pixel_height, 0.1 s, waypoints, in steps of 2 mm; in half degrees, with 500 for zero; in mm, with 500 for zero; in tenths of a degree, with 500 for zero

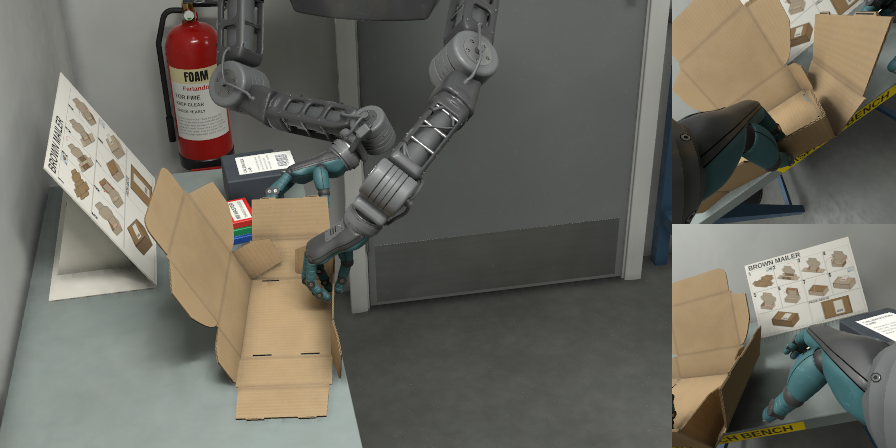R -128 1010 1752, -24 66 -71, -97 -11 23, 90, tips 15 -6 125, 21 99 125, 4 99 126, -12 99 122. L -64 1042 1556, 1 100 2, 100 -1 4, 5, tips 15 -36 125, 21 -52 126, 4 -60 125, -12 -56 121. Base. Camera 1897, -3 51 86, 100 5 0

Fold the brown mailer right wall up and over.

R296214443500500500501t501500499i500501500m500500500r500500500 L333281427501499501497t499501500i500501500m500508500r500505500 B500500500
